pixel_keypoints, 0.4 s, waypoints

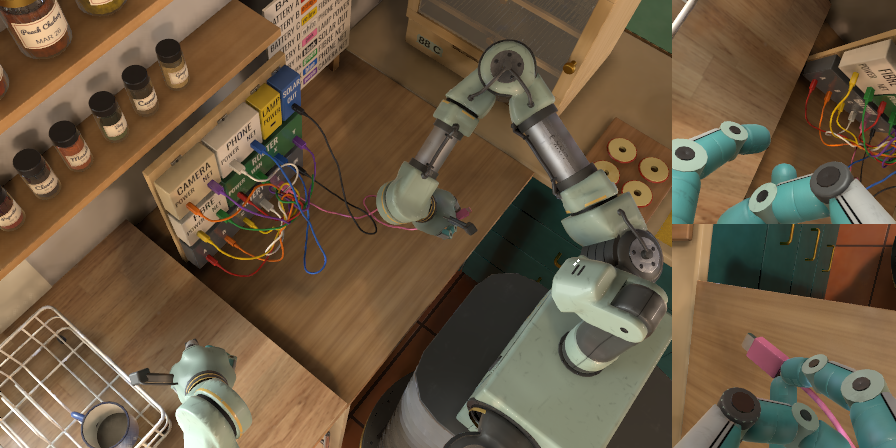R 242 -14 1362, 52 12 85, -73 58 37, 13, tips 0 28 102, 6 3 145, -7 4 145. L -223 203 1051, -29 -17 94, -33 -91 -27, 29, tips 0 -29 102, 17 -9 146, -17 -9 146. Base. Camera 1333, 2 -45 -89

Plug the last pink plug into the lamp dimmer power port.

R586476439604470454599481449t500500500i491498495m507500497 L369732500355666499368709501t500500500i500501500m500500500 B500500500
